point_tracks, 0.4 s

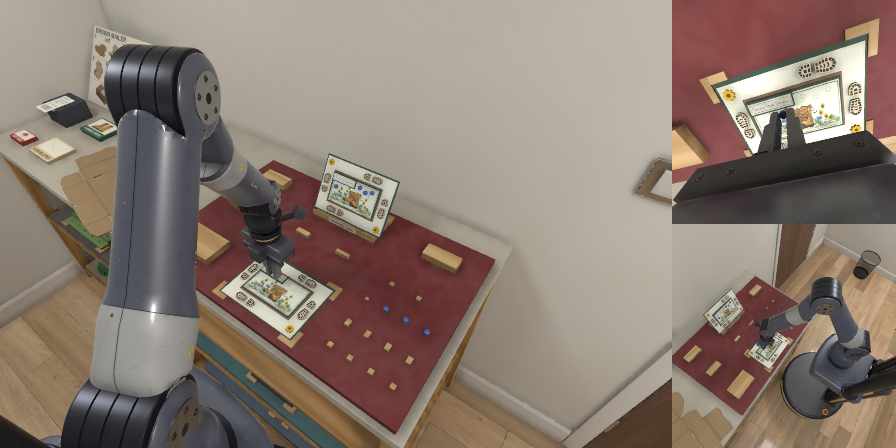R -144 110 902, 2 72 69, 81 40 -44, 11. Base. Camera 764, -1 -72 -69
0: (265.6, 234.0, 0.820)
1: (268.0, 267.5, 0.909)
2: (277.8, 273.4, 0.896)
base: (0.000, 0.000, 0.000)

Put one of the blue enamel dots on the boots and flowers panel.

0: (249.4, 234.4, 0.835)
1: (253.5, 267.5, 0.924)
2: (262.0, 272.9, 0.912)
